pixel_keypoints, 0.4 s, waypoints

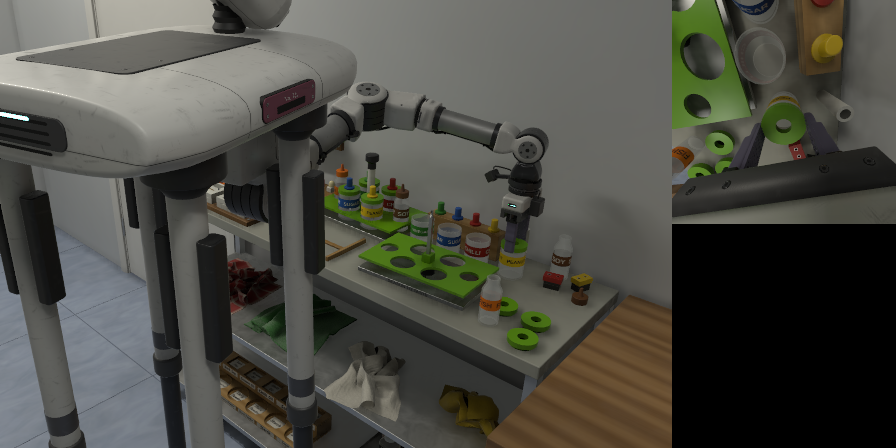R 400 40 1424, -2 91 42, 60 -32 73, 55. Base. Camera 709, 2 -91 -42

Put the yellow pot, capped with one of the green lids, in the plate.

R671395481656479485670467478 B500500500
